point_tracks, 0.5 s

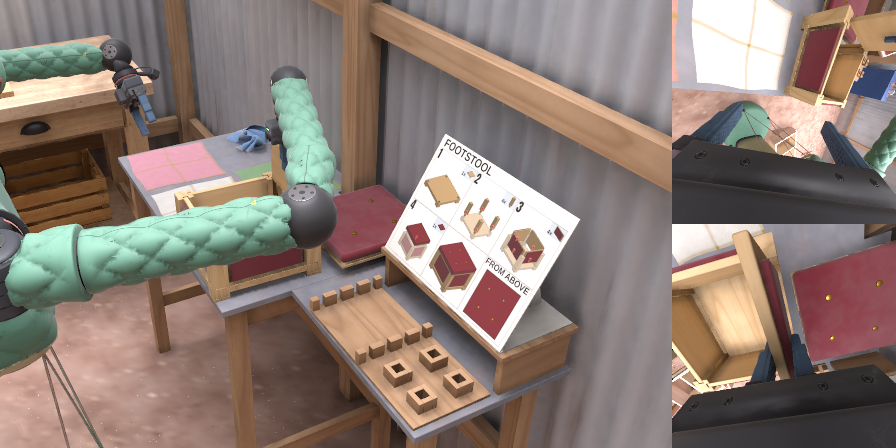R -111 -147 1856, 0 85 53, 90 -24 38, 21. L -508 -268 2029, 43 90 -1, 37 -19 -91, 110. Base. Camera 1103, 1 -85 -53
0: (288.6, 118.6, 1.792)
1: (282.4, 165.0, 1.848)
2: (297.5, 161.7, 1.864)
10: (127.9, 83.6, 2.031)
11: (150.3, 116.1, 1.970)
12: (143.3, 130.9, 2.088)
base: (0.000, 0.000, 0.000)

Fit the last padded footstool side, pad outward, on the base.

0: (288.7, 122.4, 1.797)
1: (286.4, 167.8, 1.857)
2: (293.8, 166.1, 1.865)
10: (128.0, 83.6, 2.031)
11: (150.3, 116.1, 1.970)
12: (143.4, 130.9, 2.088)
